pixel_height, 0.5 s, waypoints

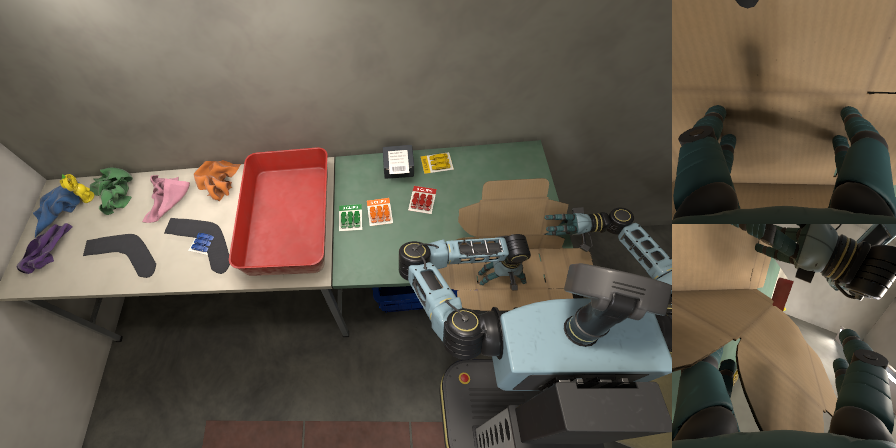R 506 1266 683, -100 6 4, -7 -93 -35, 112, tips 20 -68 130, 19 66 131, -19 66 131, -19 -66 131. L 369 1375 558, 0 100 1, -100 0 2, 112, tips 18 67 130, 19 -68 130, -19 -65 132, -19 66 131. Base. Camera 1390, -13 85 51, 99 15 0

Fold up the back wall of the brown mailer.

R552218094462503491500t499502500i500500500m500500500r500500500 L500277006499499500492t501497502i500507502m500500500r500494502 B500500500
